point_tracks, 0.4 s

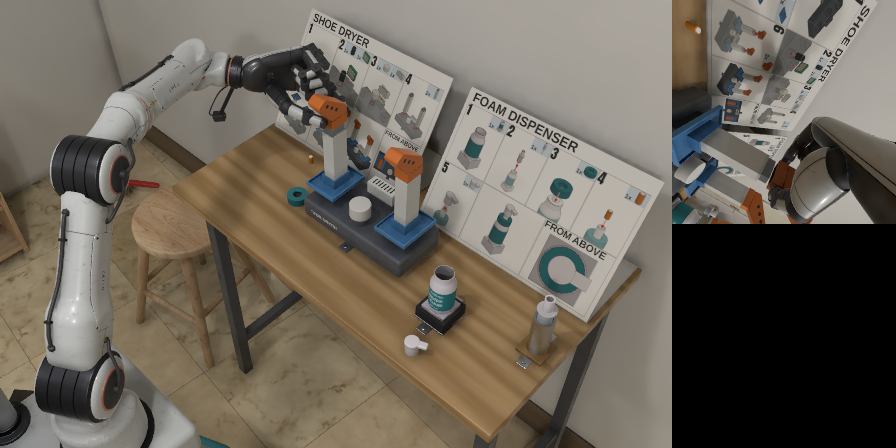R -11 -219 1474, 70 61 -37, 70 -52 48, 21, tips 21 38 176, 22 96 178, 9 64 89, -15 61 79, -31 60 73. Base. Camera 1966, -3 -69 -72
0: (288.3, 80.0, 1.518)
1: (322.1, 117.2, 1.464)
2: (336.6, 108.0, 1.484)
3: (0.021, 0.038, 0.176)
4: (0.022, 0.096, 0.178)
5: (0.009, 0.064, 0.089)
6: (-0.015, 0.061, 0.079)
7: (-0.031, 0.060, 0.073)
base: (0.000, 0.000, 0.000)

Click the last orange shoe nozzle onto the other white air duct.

0: (288.7, 84.1, 1.526)
1: (325.0, 119.5, 1.476)
2: (334.1, 113.7, 1.488)
3: (0.024, 0.065, 0.168)
4: (0.026, 0.068, 0.169)
6: (-0.015, 0.062, 0.079)
